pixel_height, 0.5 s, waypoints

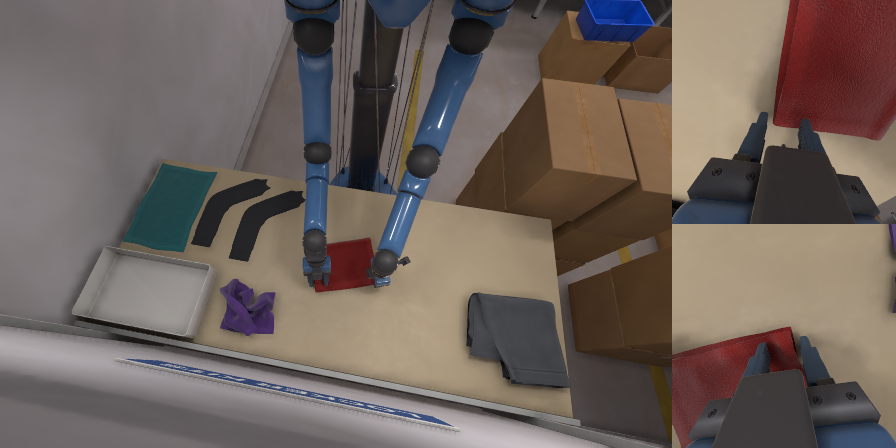R -59 1153 292, 2 94 -35, -100 0 -7, 45. L 155 1153 307, 0 100 3, -15 -3 99, 45. Base. Camera 1186, 0 91 42, 100 0 0

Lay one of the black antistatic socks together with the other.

R314274114502503500500 L379272118486475505500 B500500500
